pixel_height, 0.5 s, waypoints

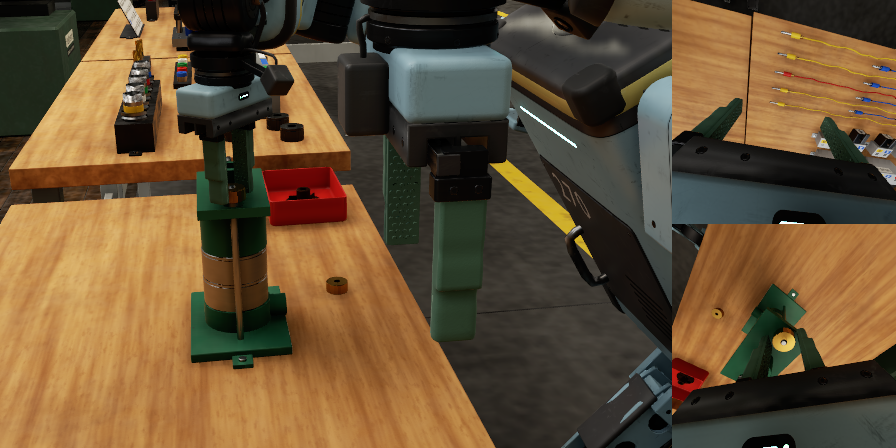R -121 309 902, 1 100 0, -49 0 -87, 36. L 46 189 419, 0 100 0, 13 0 -99, 110. Base. Camera 516, 0 37 93, 100 1 0

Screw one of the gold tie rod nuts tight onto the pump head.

R231186207499365500500 L423263327 B500500500
